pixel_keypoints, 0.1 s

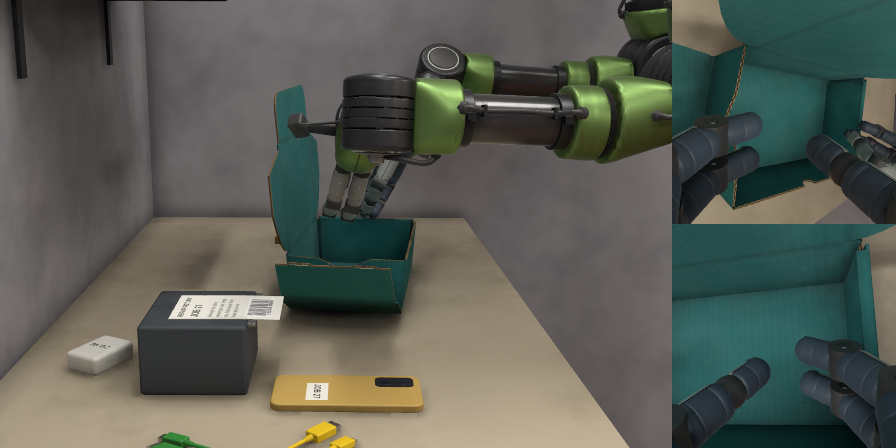R 50 -28 1230, -46 88 14, 12 -9 99, 16, tips 0 -17 146, 12 15 147, -12 17 147. L 6 -38 1033, -20 57 80, 12 -80 59, 26, tips 0 22 146, 12 -21 146, -12 -22 147. Base. Camera 363, 0 -97 -23

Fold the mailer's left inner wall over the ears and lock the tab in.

R550400490528516486529516475t500505497i500495498m500495498 L521386427501462434500512429t500500500i500500500m500500500 B500500500
